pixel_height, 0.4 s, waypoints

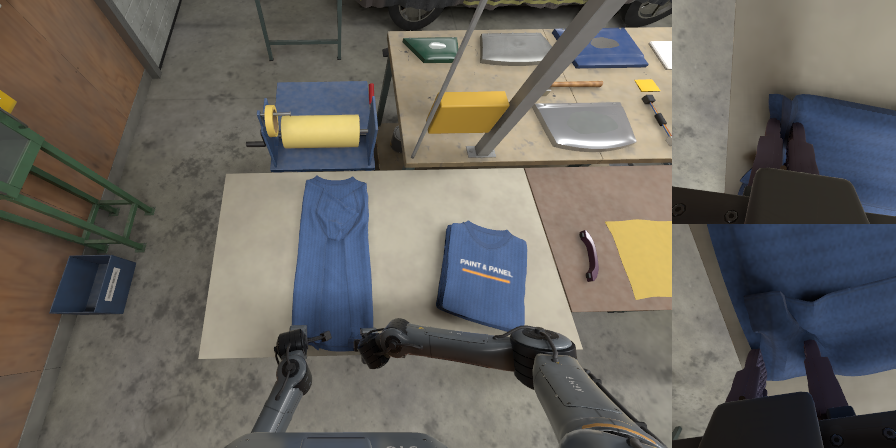R 101 961 -50, 1 100 5, -2 -5 100, 36. L -113 963 -47, 0 100 1, -3 -1 100, 9. Base. Head 0 69. Camera 980, 0 93 36, 100 0 0

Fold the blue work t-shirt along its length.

R365339016500500500481 L301339015499501501498 B500500500
